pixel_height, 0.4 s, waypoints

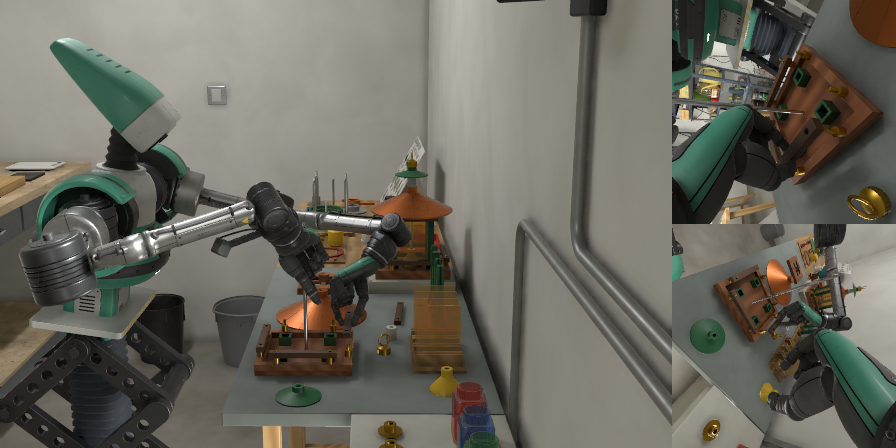R -45 459 1398, 46 89 4, -9 1 100, 19, tips 15 23 125, 15 71 125, 6 44 74, -10 40 66, -21 39 59. L 17 613 1681, -2 87 -50, 100 0 -4, 3, tips 15 -34 124, 16 -60 125, 7 -45 63, -10 -43 56, -22 -41 51. Base. Camera 700, 0 23 97, 100 1 0

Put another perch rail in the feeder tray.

R313291241500500500501t500500500i500500500m500500500r500500500l500500500 L347321080500500500497t501496500i500503499m500500500r500500500l500500500 B500500500
